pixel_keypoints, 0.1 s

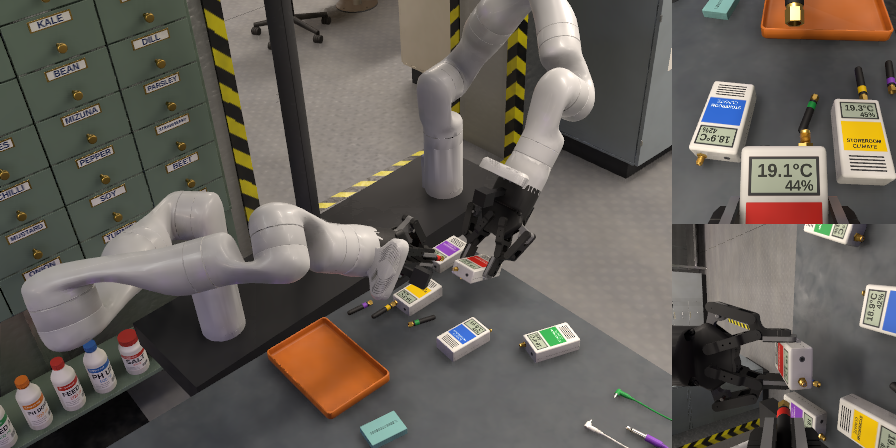R 135 52 1248, 67 9 73, -35 91 22, 8. L 249 60 1359, -43 89 13, -64 -40 66, 44. Camera 971, -10 -79 -60

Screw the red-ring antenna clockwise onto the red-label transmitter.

R543542510593540510588556508 L682458505632537491656557496
